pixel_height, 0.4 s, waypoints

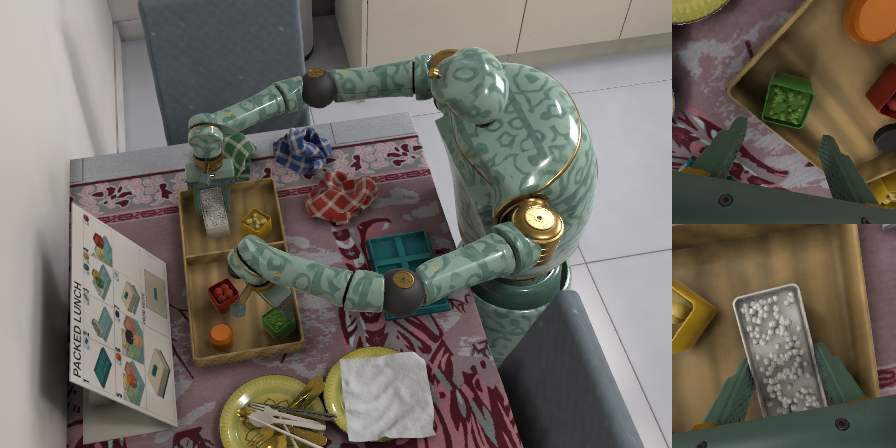R -318 1589 1288, -2 96 -29, -97 -8 -23, 56. L -147 1518 969, 15 98 15, -69 0 72, 70. Base. Camera 1629, -1 79 61, 100 1 0

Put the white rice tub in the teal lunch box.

R212205048500500500494 L275302111 B500500500
